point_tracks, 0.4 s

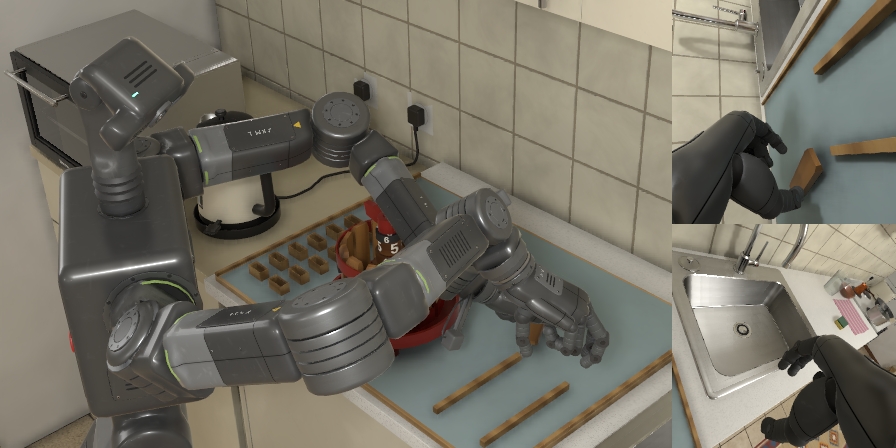R 283 163 1431, 7 84 54, 97 7 -23, 60, tips 15 9 124, 24 84 125, 6 84 125, -10 40 66, -21 39 59. L 318 157 1815, 26 31 91, -94 -13 32, 28, tips 15 -17 124, 15 -76 126, 6 -44 74, -10 -41 66, -22 -39 60. Base. Camera 1186, -7 -84 -53
0: (559.3, 273.6, 1.366)
1: (524.0, 346.8, 1.440)
2: (587.2, 353.0, 1.422)
3: (0.015, 0.009, 0.124)
4: (0.024, 0.084, 0.125)
5: (0.006, 0.084, 0.125)
6: (-0.010, 0.040, 0.066)
7: (-0.021, 0.039, 0.059)
10: (521.8, 301.0, 1.706)
11: (515.4, 316.8, 1.823)
12: (544.6, 321.4, 1.808)
13: (0.015, -0.017, 0.124)
14: (0.015, -0.076, 0.126)
15: (0.006, -0.044, 0.074)
16: (-0.010, -0.041, 0.066)
17: (-0.022, -0.039, 0.060)
base: (0.000, 0.000, 0.000)

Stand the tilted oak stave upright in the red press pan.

0: (559.6, 273.8, 1.367)
1: (524.2, 346.9, 1.440)
2: (587.5, 353.1, 1.422)
4: (0.024, 0.085, 0.125)
5: (0.006, 0.085, 0.125)
10: (521.4, 313.8, 1.719)
11: (515.5, 328.4, 1.836)
12: (544.5, 332.9, 1.821)
15: (0.006, -0.044, 0.073)
17: (-0.021, -0.039, 0.060)
